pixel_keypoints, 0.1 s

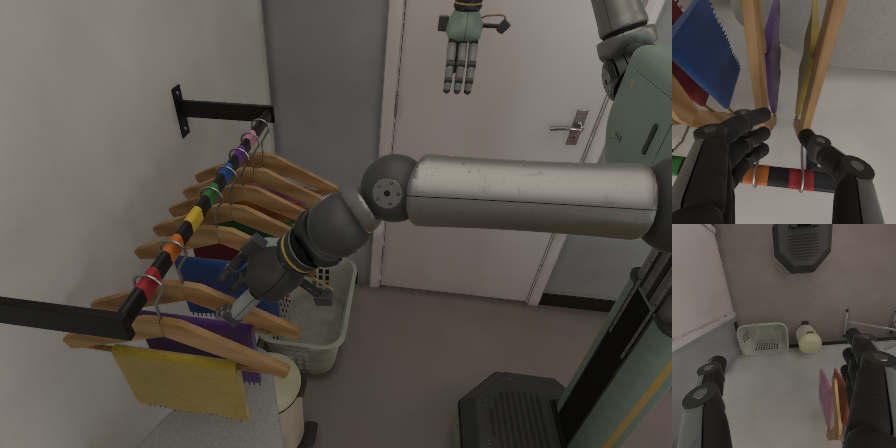R 288 -356 1030, 0 80 61, -16 60 -79, 126, tips 0 -75 145, 23 74 147, 0 74 147, -23 74 147. L -155 109 633, -68 46 56, -20 62 -76, 31, tips 0 26 145, 23 -23 146, 0 -23 146, -23 -24 147. Base. Camera 1729, 0 -80 -60

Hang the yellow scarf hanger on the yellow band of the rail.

R626198500616265500619294500 L436586470379653474392616470t500500500i500500500m500500500r500500500 B500500500
